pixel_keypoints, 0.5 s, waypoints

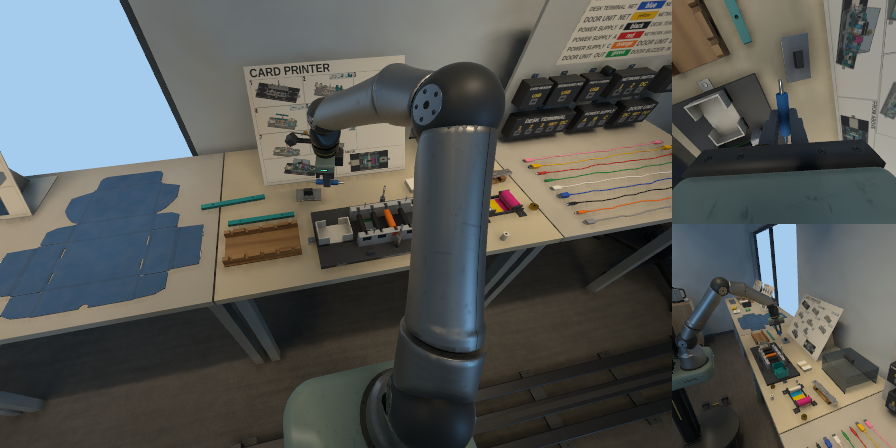R -25 -127 827, 0 51 86, 5 -86 51, 14. Base. Head -11 50. Camera 671, 0 -64 -77

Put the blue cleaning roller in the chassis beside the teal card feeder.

R545387454540443456544438445 B500500500
